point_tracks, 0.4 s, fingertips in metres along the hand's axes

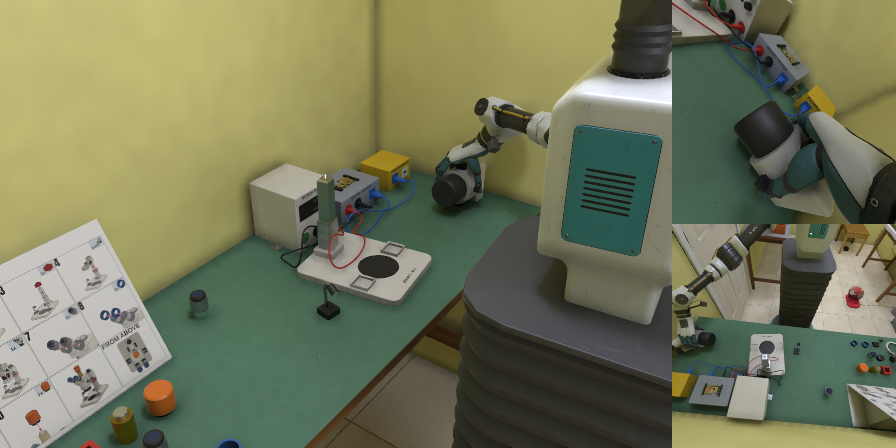R 326 -102 1702, 3 83 55, -93 -18 31, 91, tips 16 -5 125, 20 106 123, 4 96 126, -12 97 121, -27 109 99. Base. Camera 1570, -4 -86 -51
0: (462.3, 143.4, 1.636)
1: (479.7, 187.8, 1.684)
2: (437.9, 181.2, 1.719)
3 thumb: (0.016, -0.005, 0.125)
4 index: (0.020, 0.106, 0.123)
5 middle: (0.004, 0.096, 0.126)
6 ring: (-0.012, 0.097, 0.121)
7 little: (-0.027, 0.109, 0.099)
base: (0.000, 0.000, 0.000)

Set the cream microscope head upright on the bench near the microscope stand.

0: (461.8, 142.7, 1.632)
1: (476.4, 186.9, 1.682)
2: (440.2, 181.3, 1.712)
3 thumb: (0.013, 0.053, 0.120)
4 index: (0.023, 0.076, 0.128)
5 middle: (0.005, 0.074, 0.124)
7 little: (-0.031, 0.107, 0.100)
base: (0.000, 0.000, -0.001)
